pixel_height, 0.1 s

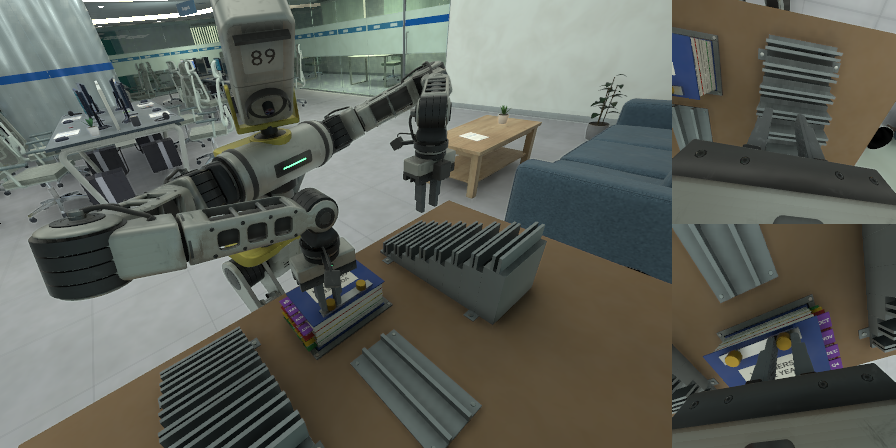R -61 444 417, 0 100 1, -89 0 -46, 20. L 176 362 619, 0 100 0, 84 0 54, 32. Base. Camera 544, -6 54 84, 99 11 0

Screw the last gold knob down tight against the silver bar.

R329299101500555500480 L426203182 B500500500
